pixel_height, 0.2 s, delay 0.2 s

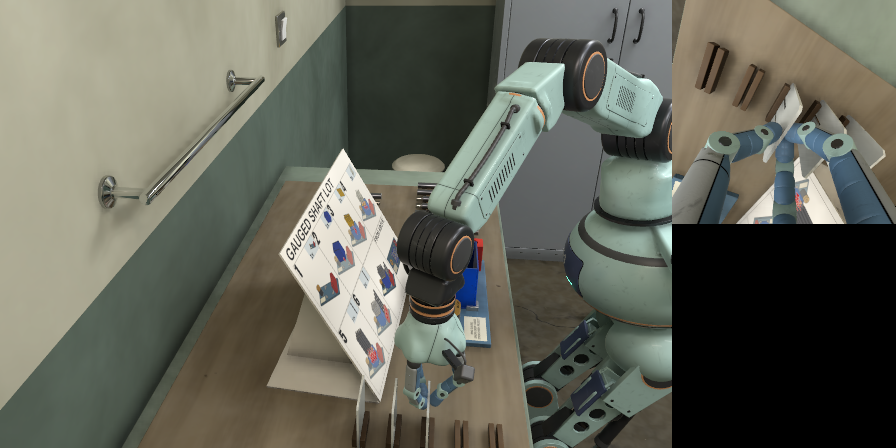R 112 652 683, 0 100 0, -99 0 16, 2, tips 0 -10 147, 7 5 147, -6 5 147. Base. Camera 750, -1 47 88, 100 3 0

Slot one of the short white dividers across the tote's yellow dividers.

R426394100500500500498t500514492i485490489m514490489 B500500500
